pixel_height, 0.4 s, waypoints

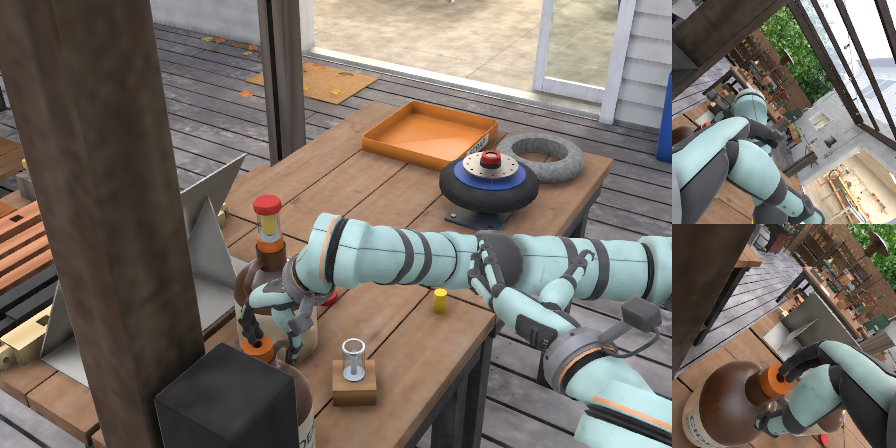R -97 651 728, -1 100 0, -83 -1 55, 50, tips 13 8 104, 18 70 105, 3 70 106. L 186 429 605, 31 -17 94, 94 -9 -32, 81, tips 13 10 103, 18 -89 104, 3 -89 105. Base. Camera 898, -1 54 84, 100 2 0

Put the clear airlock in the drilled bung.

R280333252496499501506t500497500i500503500m500503500 L532253468
